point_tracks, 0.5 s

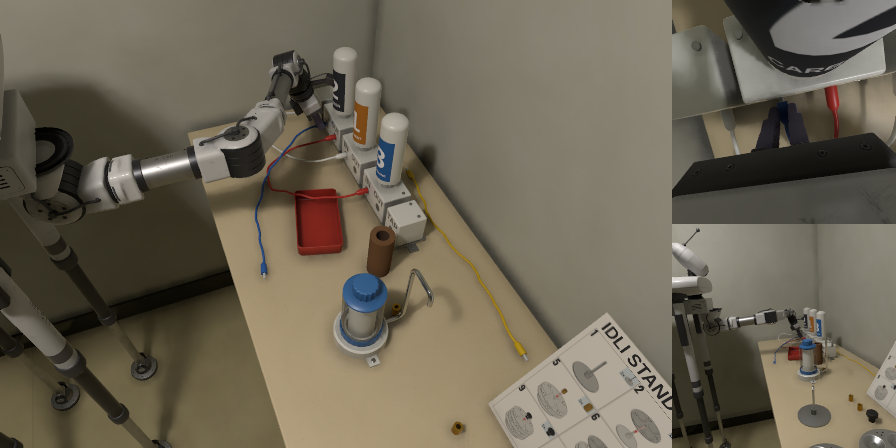R -48 -294 1443, 34 50 80, 37 71 -60, 13. Base. Camera 968, 2 -64 -77
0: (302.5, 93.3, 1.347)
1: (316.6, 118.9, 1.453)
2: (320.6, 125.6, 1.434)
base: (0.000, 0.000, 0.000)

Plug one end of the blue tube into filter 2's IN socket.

0: (307.3, 93.9, 1.351)
1: (322.9, 119.9, 1.453)
2: (325.4, 124.0, 1.441)
